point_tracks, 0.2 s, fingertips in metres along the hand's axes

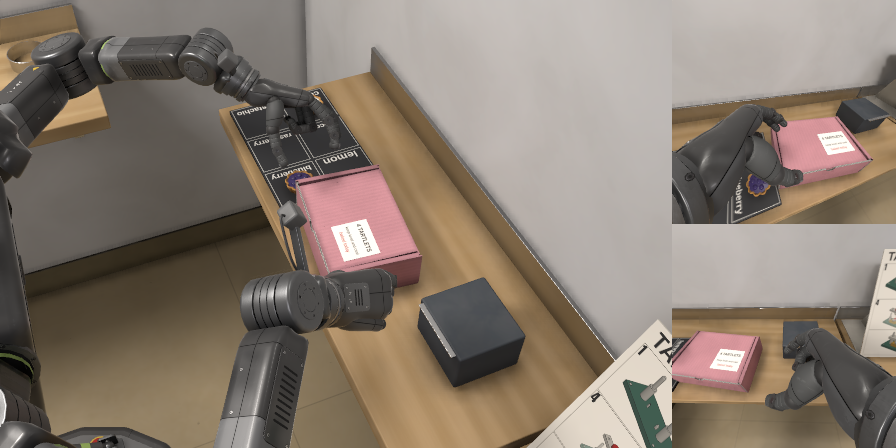R 25 87 1038, -10 11 99, 99 -7 10, 50, tips 15 2 125, 15 91 125, 6 43 74, -10 40 66, -22 39 59. L -46 -121 1256, 32 94 14, -92 35 -18, 75, tips 15 -2 124, 24 -92 126, 6 -92 125, -10 -41 66, -21 -39 60. Base. Camera 985, 1 -68 -74
0: (365.4, 284.8, 0.919)
1: (327.8, 289.1, 1.034)
2: (379.0, 285.1, 1.042)
3 thumb: (0.015, 0.002, 0.125)
4 index: (0.015, 0.091, 0.125)
5 middle: (0.006, 0.043, 0.074)
6 ring: (-0.010, 0.040, 0.066)
7 little: (-0.022, 0.039, 0.059)
10: (282.7, 79.2, 1.239)
11: (280.0, 158.9, 1.248)
12: (333.6, 139.9, 1.265)
13 thumb: (0.015, -0.002, 0.124)
14 index: (0.024, -0.092, 0.126)
15 middle: (0.006, -0.092, 0.125)
16 ring: (-0.010, -0.041, 0.066)
17 little: (-0.021, -0.039, 0.060)
base: (0.000, 0.000, 0.000)

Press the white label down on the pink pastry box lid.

0: (365.8, 294.3, 0.898)
1: (327.2, 297.8, 1.013)
2: (379.5, 293.5, 1.020)
3 thumb: (0.014, 0.002, 0.124)
5 middle: (0.006, 0.044, 0.074)
10: (259.9, 62.0, 1.246)
11: (257.2, 141.3, 1.254)
12: (310.5, 123.0, 1.271)
14 index: (0.024, -0.091, 0.126)
15 middle: (0.006, -0.091, 0.125)
16 ring: (-0.010, -0.041, 0.065)
